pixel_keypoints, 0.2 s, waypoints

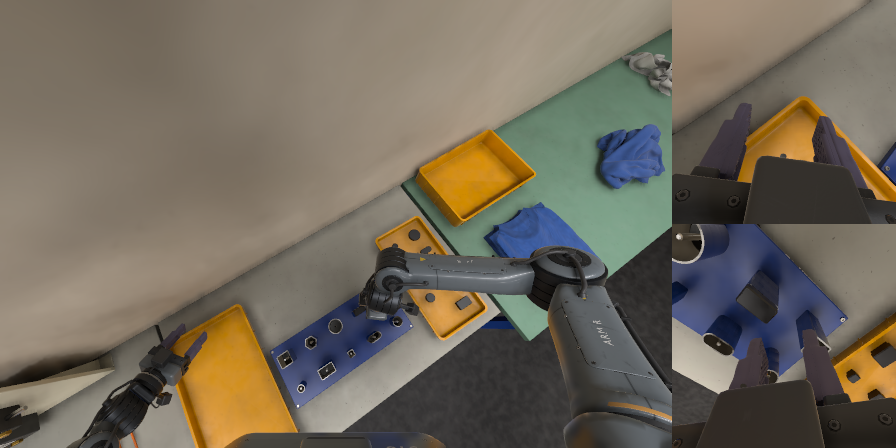R 108 237 782, 0 36 93, 9 -93 36, 35. L -405 310 738, 25 -47 85, 95 29 -11, 59. Base. Head 0 69. Camera 971, 0 -36 -93

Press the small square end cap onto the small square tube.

R554601509543630502548588514 L321723500369669500344655500 B500500500
